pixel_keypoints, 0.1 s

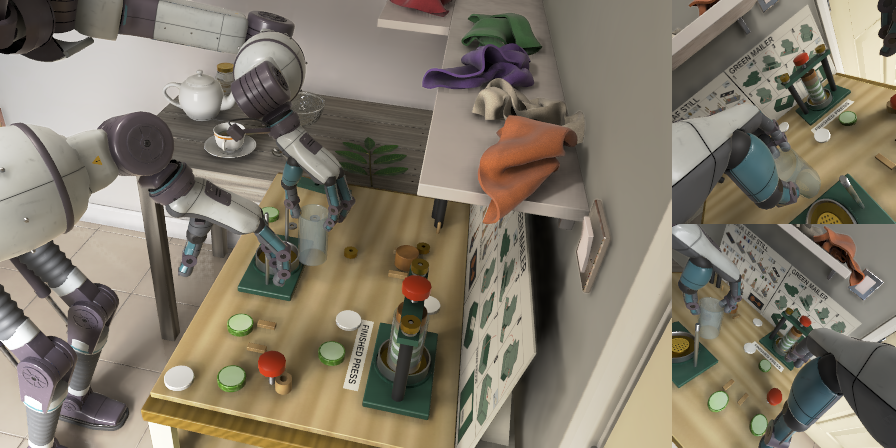R -159 68 940, -6 81 58, 100 2 6, 119, tips 21 -14 152, 30 130 154, 6 130 154. L -42 -18 1169, -3 82 58, -92 -24 29, 51, tips 22 -21 153, 33 -92 155, 9 -92 154. Base. Camera 841, 6 -81 -58

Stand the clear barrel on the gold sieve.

R393468500351563500441565500t500500500i500500500m500500500 L456391507443467505469477509t501485498i499508499m499507499 B500500500
